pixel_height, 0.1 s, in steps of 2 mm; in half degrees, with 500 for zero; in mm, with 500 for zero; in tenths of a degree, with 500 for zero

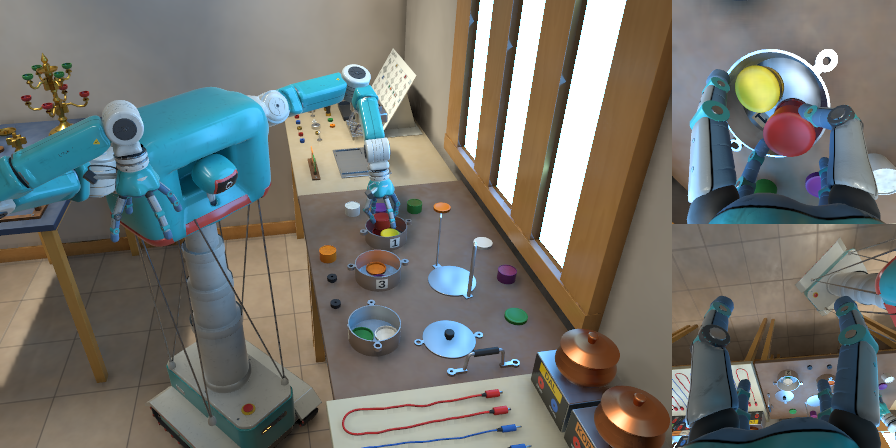R -400 599 963, 0 100 0, 67 0 74, 126, tips 0 -73 123, 72 0 123, 0 72 123, -72 0 123. L 119 917 1462, 8 98 -20, -94 1 -35, 48, tips 0 30 123, 76 0 122, 0 -31 123, -76 0 122. Base. Camera 1761, -1 54 84, 100 3 0

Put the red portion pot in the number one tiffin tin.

R146220581 L382221414500500500485t500485495i500500500m500521492r500500500 B500500500
